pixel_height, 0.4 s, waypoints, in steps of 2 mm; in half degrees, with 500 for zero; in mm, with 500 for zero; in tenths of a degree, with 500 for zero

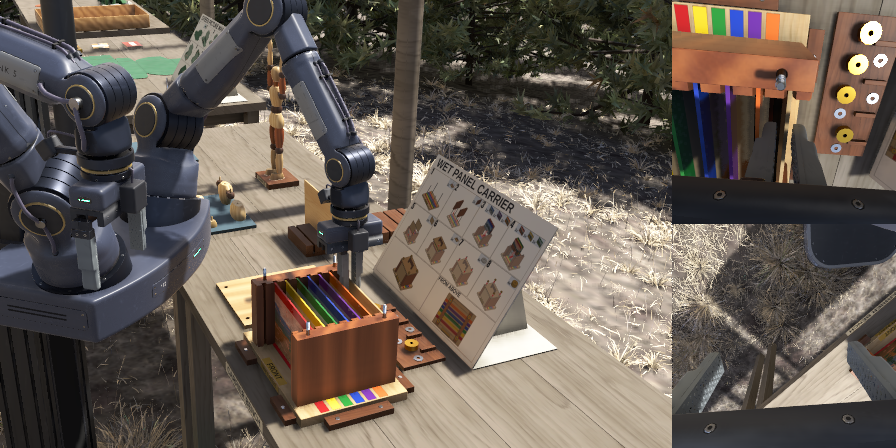R -281 488 961, 0 100 0, 27 0 96, 110. L 42 708 1321, 3 100 -6, 91 0 42, 13. Base. Camera 1629, 1 41 91, 100 -2 0

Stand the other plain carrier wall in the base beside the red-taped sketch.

R115258571 L349256484 B500500500
